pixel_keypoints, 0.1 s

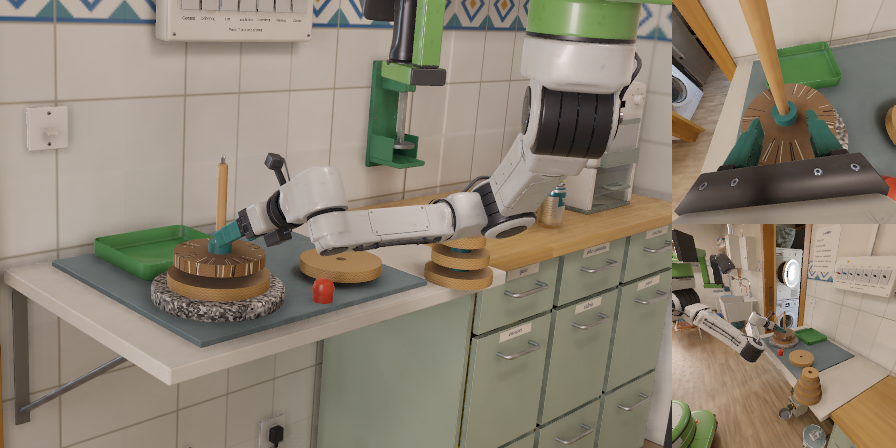R -173 19 1587, -67 31 68, 67 -15 73, 60. Base. Camera 586, 7 -96 -26

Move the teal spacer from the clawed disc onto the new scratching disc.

R442483502382522501417510502 B500500500
